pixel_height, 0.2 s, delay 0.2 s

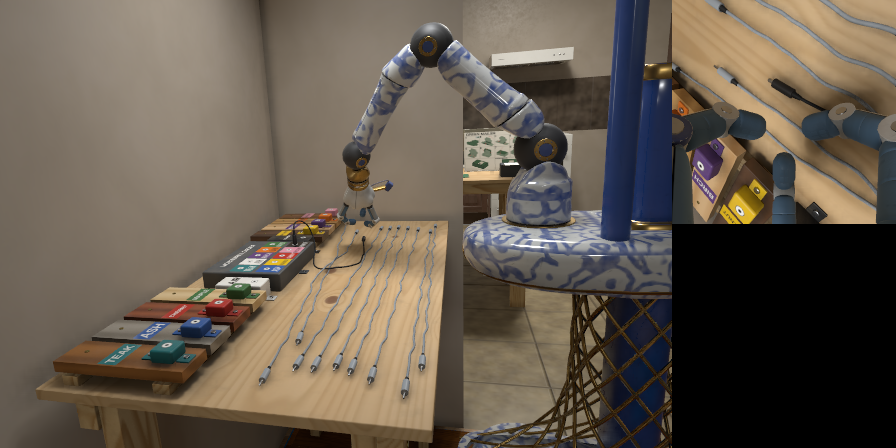R 55 322 1378, 3 84 54, -28 53 -80, 30, tips 0 -23 133, 20 11 132, -20 12 133. Base. Camera 395, -1 23 97, 100 6 0

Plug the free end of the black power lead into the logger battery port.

R368229037498498487499t500500500i499500500m500500500 B500500500
